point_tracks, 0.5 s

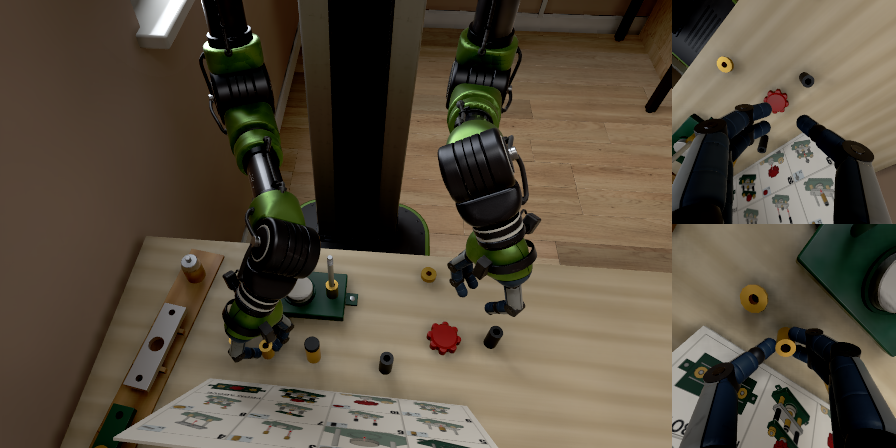R -119 202 795, 2 59 80, 77 -52 36, 14, tips 0 -17 146, 12 13 147, -12 15 147. L 216 107 717, 2 59 80, 63 62 -47, 28, tips 0 23 145, 12 -22 146, -12 -22 147. Base. Camera 1542, -2 -59 -80
0: (251.8, 312.5, 0.699)
1: (254.8, 350.7, 0.789)
2: (271.6, 338.3, 0.801)
3: (0.000, -0.017, 0.146)
4: (0.012, 0.013, 0.147)
5: (-0.012, 0.015, 0.147)
10: (499.5, 251.0, 0.620)
11: (491.2, 305.8, 0.705)
12: (466.8, 283.9, 0.728)
13: (0.000, 0.023, 0.145)
14: (0.012, -0.022, 0.146)
15: (-0.012, -0.022, 0.147)
base: (0.000, 0.000, 0.000)

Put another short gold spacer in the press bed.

0: (245.6, 280.0, 0.664)
1: (253.7, 320.6, 0.757)
2: (264.0, 312.6, 0.765)
3: (0.000, -0.006, 0.142)
4: (0.012, 0.007, 0.144)
5: (-0.012, 0.005, 0.144)
